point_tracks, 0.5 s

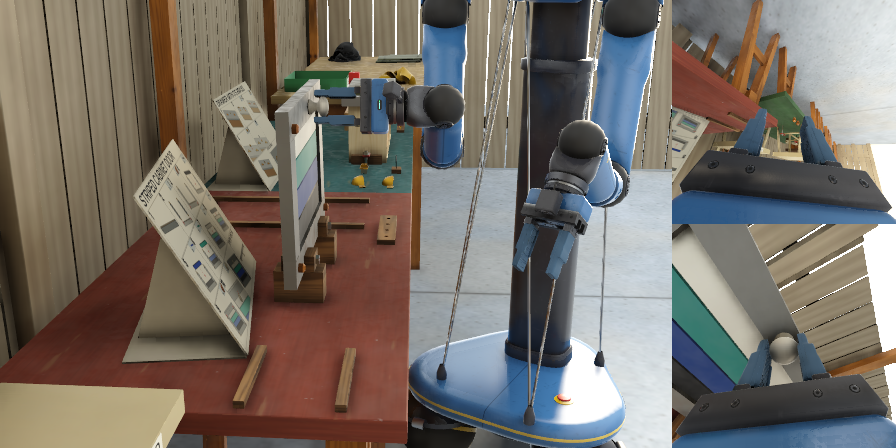R -27 -214 1411, -100 -1 9, 1 -100 -2, 38. L 320 66 1229, -39 90 -20, 74 17 -65, 48. Base. Camera 555, -1 -95 -30
0: (385.9, 105.7, 1.399)
1: (320.1, 121.9, 1.411)
2: (320.3, 90.3, 1.410)
10: (560.4, 197.4, 1.253)
11: (555.4, 269.2, 1.207)
12: (516.5, 260.3, 1.252)
base: (0.000, 0.000, 0.000)

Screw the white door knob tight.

0: (385.9, 106.7, 1.400)
1: (320.3, 125.3, 1.417)
2: (320.1, 88.3, 1.406)
10: (560.2, 197.5, 1.253)
11: (555.1, 269.3, 1.207)
12: (516.3, 260.3, 1.252)
